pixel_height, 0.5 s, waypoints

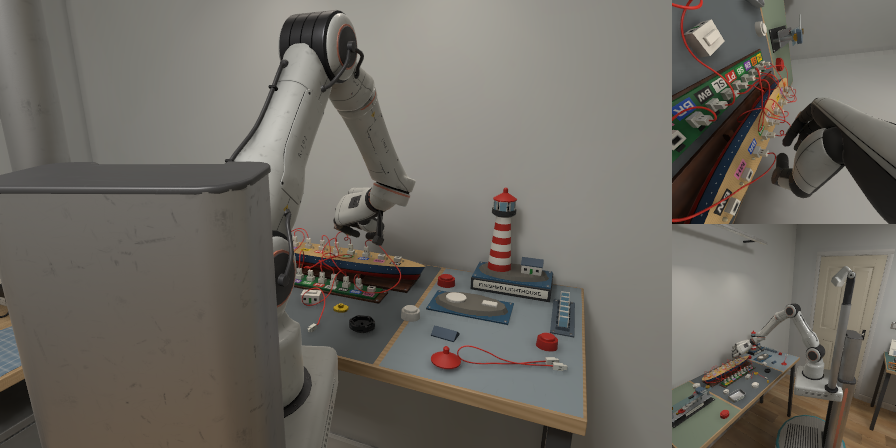R 71 412 1244, 29 69 67, -90 -5 44, 5, tips 24 48 155, 25 86 156, 9 62 105, -14 57 94, -30 56 85. Base. Camera 534, -1 29 96, 100 2 0

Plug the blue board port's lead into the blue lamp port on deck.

R367244091500500500501t500500500i500501500m500500500r500500500l500500500 B500500500
